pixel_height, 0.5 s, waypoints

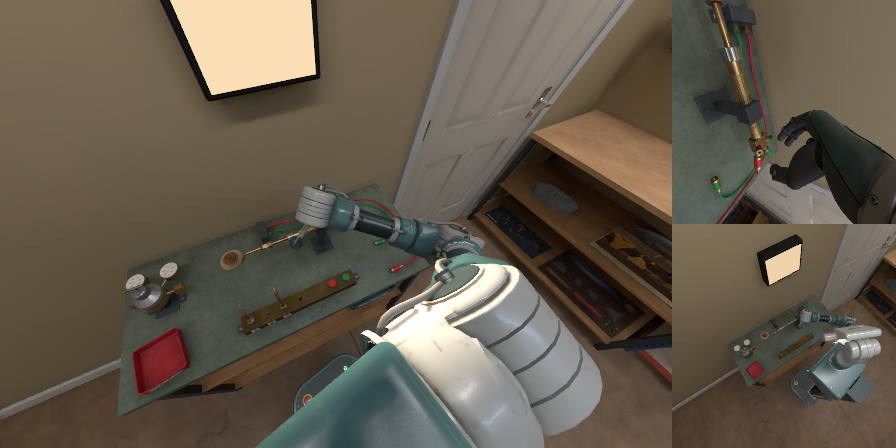R -2 537 421, 58 76 29, -62 18 77, 37, tips 15 21 124, 24 73 125, 7 73 125, -10 40 66, -21 39 60. Base. Head -35 55. Camera 751, 0 82 57, 100 0 0

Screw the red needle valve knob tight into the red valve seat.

R331262138483523555500t500500500i500500500m500500500r500500501l500500500 B500498500
